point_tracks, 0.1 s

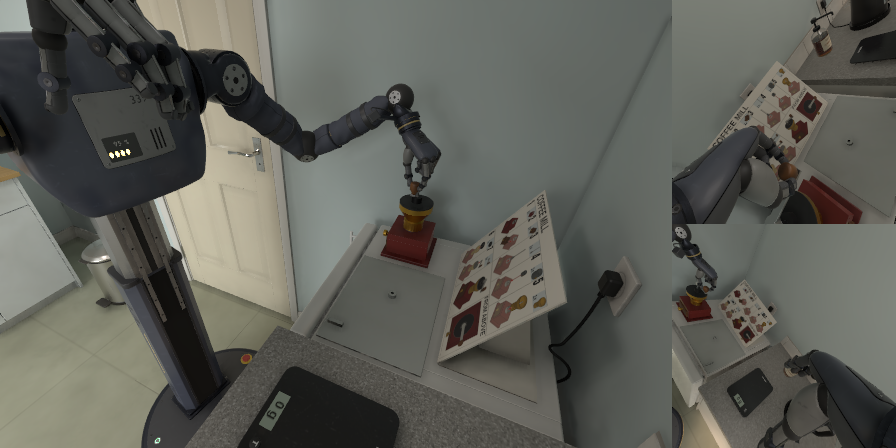R -201 -113 285, 0 84 54, 100 2 -3, 96, tips 15 -12 123, 21 106 124, 4 106 125, -13 107 122, -28 104 102. L 209 -105 819, 0 84 54, -57 -44 69, 9, tips 15 -30 124, 15 -65 125, 7 -45 63, -10 -42 56, -22 -42 51. Base. Camera 626, 0 -84 -54
0: (51.3, -77.9, 0.220)
1: (55.5, 100.0, 0.287)
2: (178.5, 100.3, 0.284)
3: (0.015, -0.012, 0.123)
4: (0.021, 0.106, 0.124)
5: (0.004, 0.106, 0.125)
6: (-0.013, 0.107, 0.122)
7: (-0.028, 0.104, 0.102)
10: (421.0, 138.4, 0.755)
11: (410.0, 181.3, 0.830)
12: (418.3, 185.3, 0.809)
13: (0.015, -0.030, 0.124)
14: (0.015, -0.065, 0.125)
15: (0.007, -0.045, 0.063)
16: (-0.010, -0.042, 0.056)
17: (-0.022, -0.042, 0.051)
base: (0.000, 0.000, 0.000)

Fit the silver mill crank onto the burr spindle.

0: (51.1, -78.0, 0.220)
1: (55.4, 99.9, 0.287)
2: (178.4, 100.2, 0.284)
10: (421.1, 138.4, 0.755)
11: (411.3, 182.0, 0.826)
12: (417.0, 184.7, 0.813)
13: (0.017, -0.049, 0.118)
14: (0.018, -0.047, 0.119)
16: (-0.011, -0.042, 0.056)
17: (-0.021, -0.041, 0.052)
